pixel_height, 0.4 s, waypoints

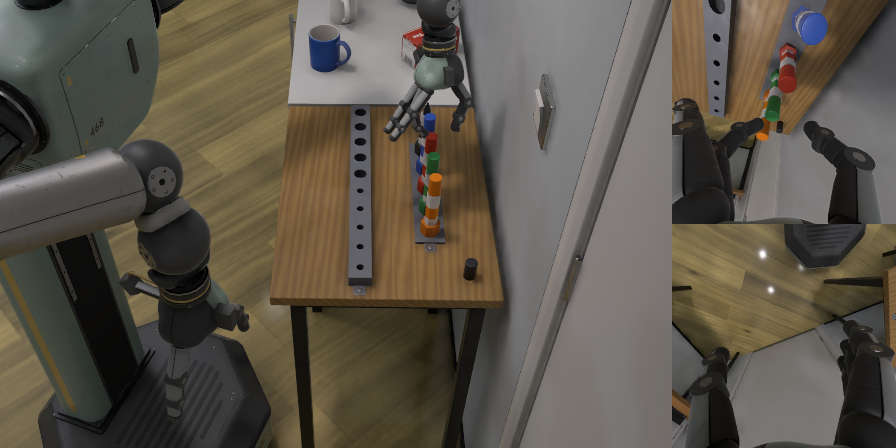R -179 851 564, 0 100 0, 35 0 94, 126, tips 0 -75 145, 23 74 147, 0 74 147, -23 74 147. L 191 955 1159, 7 96 -27, 96 1 29, 46, tips 0 32 145, 23 -96 135, 0 -31 146, -23 -101 131. Base. Camera 1156, -1 73 69, 100 1 0

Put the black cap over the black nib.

R202361304500500500500 L468194167519500505501t500500500i500493494m500500500r500497497 B500500500
